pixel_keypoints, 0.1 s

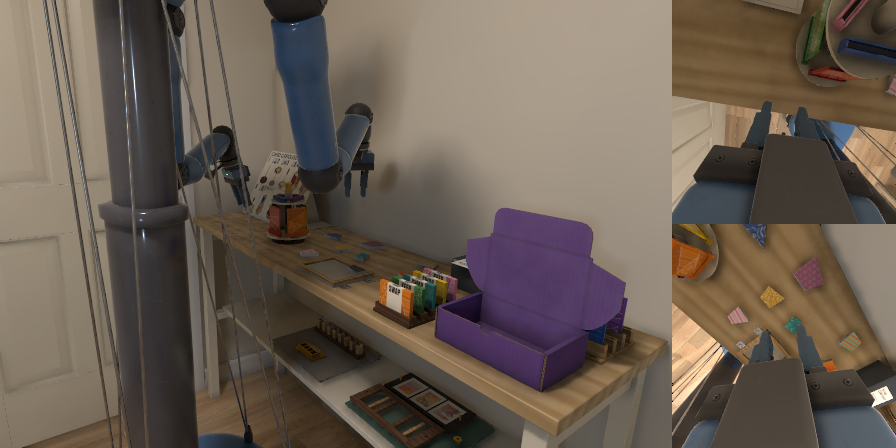R 58 -95 1325, -3 93 38, 99 -3 14, 36. L -309 -75 1486, 22 89 40, 59 21 -78, 36. Base. Camera 1253, 2 -97 -23

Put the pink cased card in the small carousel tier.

R534400469523461470541460472 L397415500 B500500500
